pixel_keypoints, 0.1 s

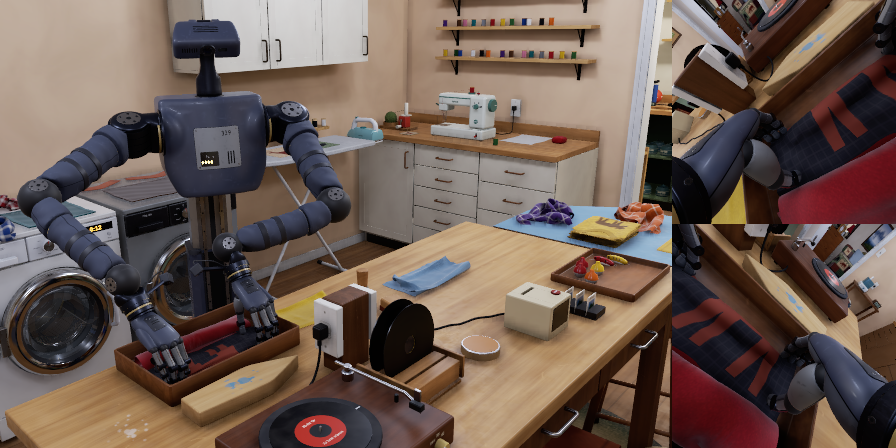R -360 320 1377, 3 96 29, 81 15 -56, 62, tips 15 8 124, 21 85 125, 4 85 125, -13 86 122, -28 88 109. L -203 268 1534, 2 96 29, -67 -20 71, 63, tips 15 -8 125, 21 -86 126, 4 -86 125, -13 -87 122, -28 -89 109. Base. Camera 734, -2 -95 -30

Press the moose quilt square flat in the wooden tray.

R330646499319711505352731494t501485500i500511500m500516499r500511500l500507498 L413597499403654507431678492t500519499i500487500m501482500r500487500l500490496 B500500500
